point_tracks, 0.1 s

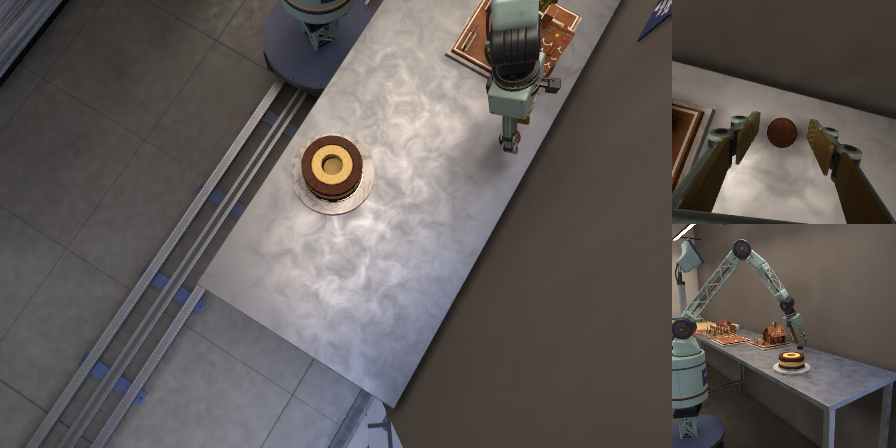R 463 -235 1109, 37 33 87, -41 90 -16, 76. Base. Camera 1110, 1 -17 -99
0: (515.5, 104.7, 1.005)
1: (522.5, 115.0, 1.116)
2: (509.5, 147.3, 1.101)
base: (0.000, 0.000, 0.000)

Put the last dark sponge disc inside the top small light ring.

0: (513.9, 106.3, 1.013)
1: (521.0, 116.5, 1.125)
2: (508.1, 148.5, 1.110)
